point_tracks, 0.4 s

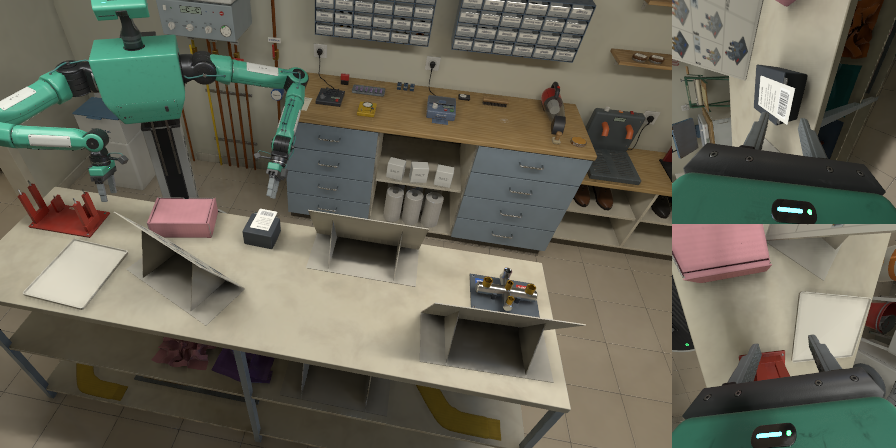R -853 -111 1665, -2 89 46, 3 46 -88, 70. L -263 -120 1809, -20 98 -6, 14 9 99, 44. Base. Camera 1308, 4 -72 -70
0: (100.6, 162.9, 1.609)
1: (112.7, 188.5, 1.704)
2: (102.5, 198.3, 1.625)
10: (276.6, 164.9, 1.816)
11: (272.6, 194.7, 1.840)
12: (268.2, 192.2, 1.777)
base: (0.000, 0.000, 0.000)

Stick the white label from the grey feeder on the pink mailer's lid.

0: (101.2, 163.0, 1.610)
1: (113.1, 188.6, 1.705)
2: (103.0, 198.3, 1.626)
10: (274.6, 173.3, 1.818)
11: (270.8, 202.9, 1.842)
12: (266.6, 200.8, 1.778)
base: (0.000, 0.000, -0.001)
